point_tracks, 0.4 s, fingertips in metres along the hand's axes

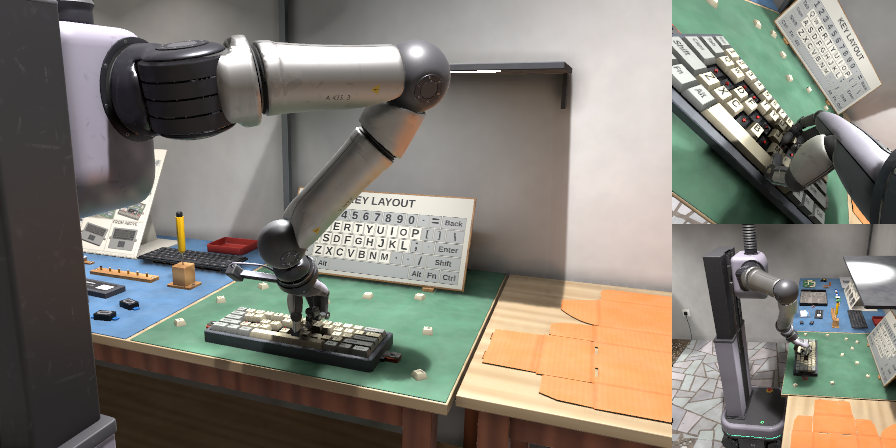R -49 179 974, 1 98 22, 39 -21 90, 10, tips 15 23 90, 15 55 92, 5 37 60, -8 34 54. Base. Camera 421, -1 -97 -22
0: (303.7, 261.8, 0.948)
1: (301.1, 335.1, 0.961)
2: (309.0, 328.4, 0.987)
3 thumb: (0.015, 0.023, 0.090)
4 index: (0.015, 0.055, 0.092)
5 middle: (0.005, 0.037, 0.060)
6 ring: (-0.008, 0.034, 0.054)
base: (0.000, 0.000, 0.000)

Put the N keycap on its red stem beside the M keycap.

0: (317.3, 247.5, 0.987)
1: (314.2, 318.4, 0.999)
2: (322.2, 311.8, 1.028)
3 thumb: (0.014, 0.021, 0.090)
4 index: (0.014, 0.057, 0.092)
5 middle: (0.005, 0.037, 0.062)
6 ring: (-0.008, 0.034, 0.055)
